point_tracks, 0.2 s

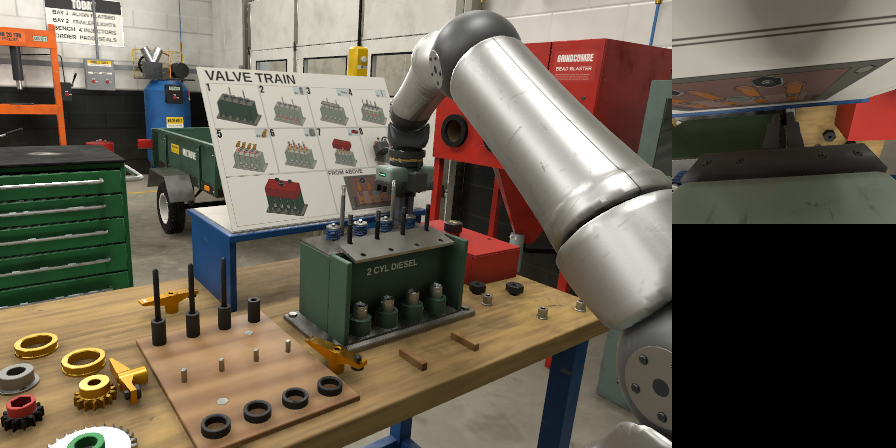R 128 6 978, -4 97 25, 83 -11 55, 7. Base. Camera 366, 4 -97 -26
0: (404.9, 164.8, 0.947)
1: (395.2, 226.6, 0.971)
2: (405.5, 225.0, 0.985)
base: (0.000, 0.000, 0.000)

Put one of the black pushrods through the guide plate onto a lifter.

0: (415.2, 164.4, 0.958)
1: (406.6, 225.3, 0.983)
2: (414.2, 224.1, 0.994)
